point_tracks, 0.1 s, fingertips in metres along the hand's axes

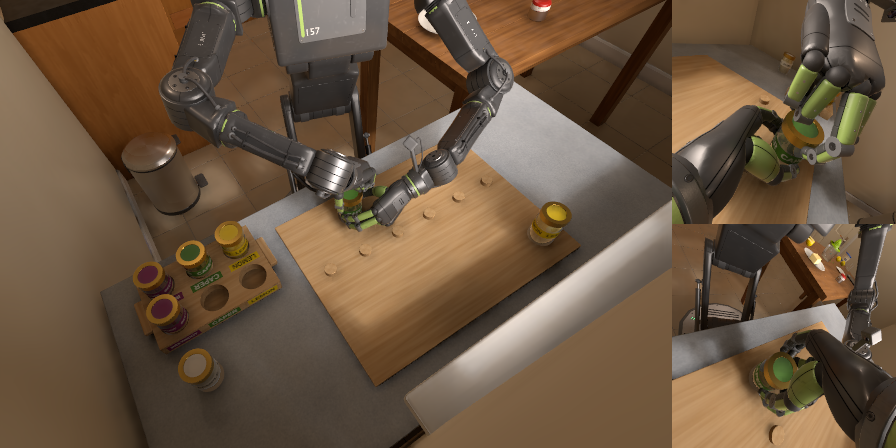R 28 -68 888, 5 55 83, 42 -77 48, 68, tips 15 5 124, 24 89 125, 6 88 125, -10 40 66, -21 39 60. L 38 -39 935, -81 7 58, 30 -80 52, 51, tips 14 -14 124, 24 -80 125, 6 -80 125, -10 -43 56, -22 -42 51. Base. Camera 1650, -4 -55 -83
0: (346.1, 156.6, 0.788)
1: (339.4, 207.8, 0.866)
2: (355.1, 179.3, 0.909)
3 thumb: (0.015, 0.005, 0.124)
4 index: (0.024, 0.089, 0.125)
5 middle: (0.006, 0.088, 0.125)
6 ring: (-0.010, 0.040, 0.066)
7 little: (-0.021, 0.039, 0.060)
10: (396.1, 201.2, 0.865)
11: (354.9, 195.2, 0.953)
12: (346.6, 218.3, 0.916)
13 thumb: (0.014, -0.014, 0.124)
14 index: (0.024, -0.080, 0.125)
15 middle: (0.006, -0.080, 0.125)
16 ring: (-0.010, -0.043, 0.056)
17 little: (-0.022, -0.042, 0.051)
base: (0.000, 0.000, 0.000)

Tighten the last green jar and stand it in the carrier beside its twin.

0: (346.5, 156.6, 0.788)
1: (347.4, 207.2, 0.866)
2: (347.3, 180.3, 0.909)
3 thumb: (0.015, 0.013, 0.124)
4 index: (0.024, 0.081, 0.125)
5 middle: (0.006, 0.081, 0.125)
6 ring: (-0.010, 0.040, 0.065)
10: (396.2, 201.7, 0.867)
11: (354.3, 198.1, 0.952)
12: (347.8, 216.3, 0.923)
13 thumb: (0.015, -0.046, 0.116)
14 index: (0.022, -0.064, 0.122)
15 middle: (0.006, -0.063, 0.120)
17 little: (-0.021, -0.041, 0.052)
